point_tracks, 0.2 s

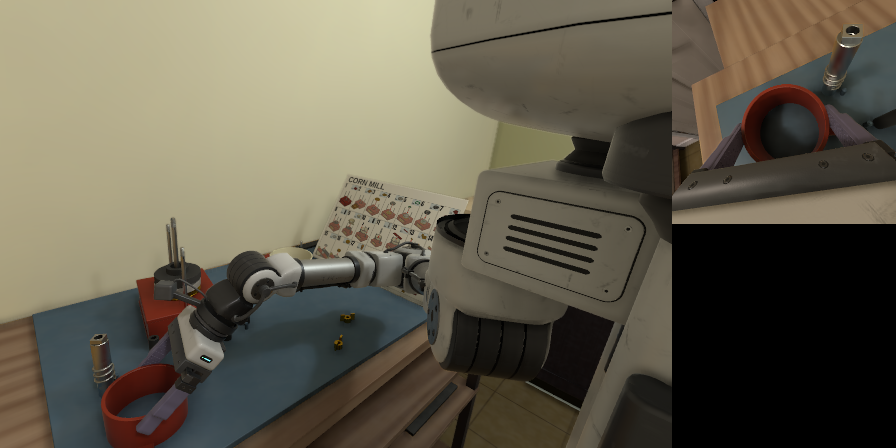R -276 247 494, -66 74 -13, -49 -30 82, 106. Base. Camera 1362, 7 -95 -30
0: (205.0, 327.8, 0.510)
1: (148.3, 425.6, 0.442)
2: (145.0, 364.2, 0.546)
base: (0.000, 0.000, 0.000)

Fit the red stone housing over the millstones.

0: (204.7, 324.9, 0.508)
1: (147.7, 419.7, 0.445)
2: (144.8, 363.6, 0.540)
